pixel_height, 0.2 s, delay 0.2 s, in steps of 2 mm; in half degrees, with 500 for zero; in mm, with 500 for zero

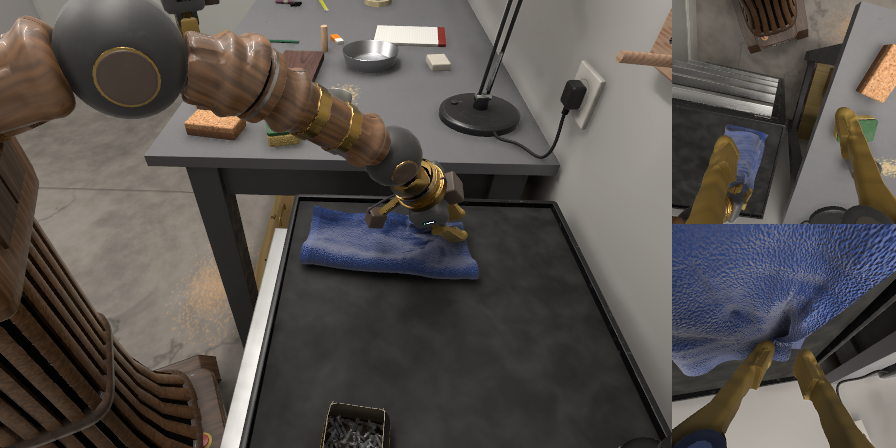R 178 450 484, 55 79 27, 5 -35 93, 22. L -196 236 570, 0 100 0, -39 0 92, 100. Camera 1353, -1 68 73, 100 2 0

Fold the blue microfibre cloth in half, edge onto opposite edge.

R454207461499500500519 L198071558500500500500
